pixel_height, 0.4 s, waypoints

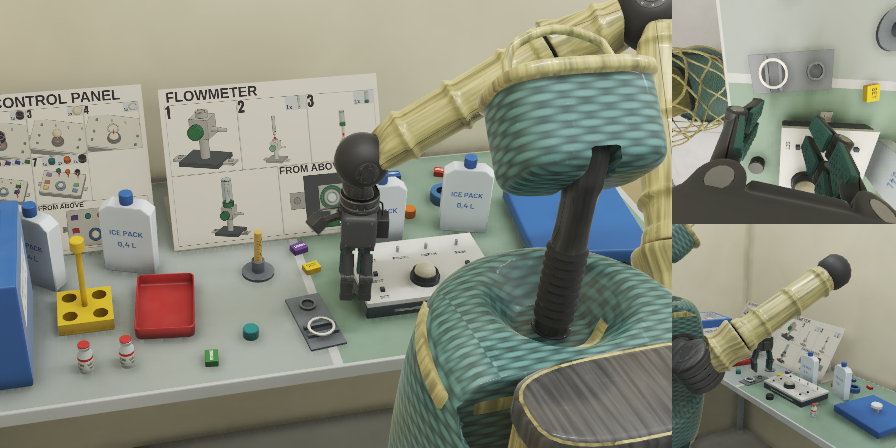R 74 1016 1320, 0 100 0, 0 0 100, 61. Camera 1109, 2 57 82, 100 -4 0

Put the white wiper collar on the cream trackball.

R321305059500459501501
